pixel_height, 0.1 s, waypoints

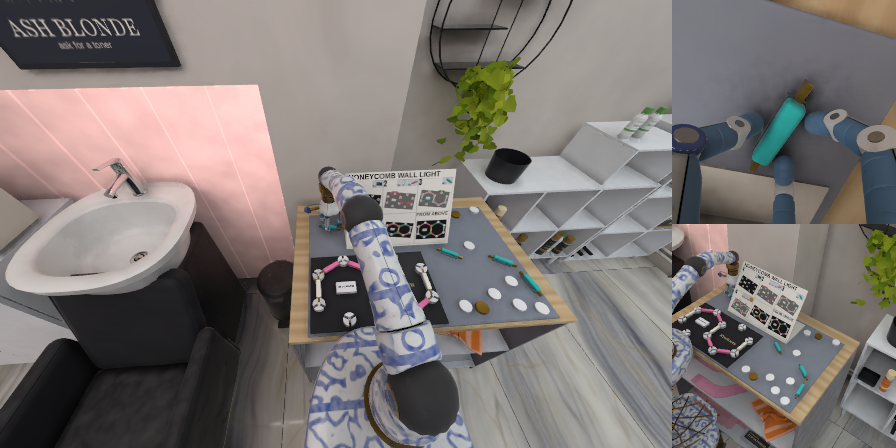R -26 721 663, 0 100 0, 20 0 98, 41, tips 0 -28 146, 24 14 147, -25 14 147. Base. Head -4 47. Camera 749, 0 73 68, 100 0 0

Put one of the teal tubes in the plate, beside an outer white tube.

R329224029500499500482t500506500i493496500m507496500 B500500500 E499500
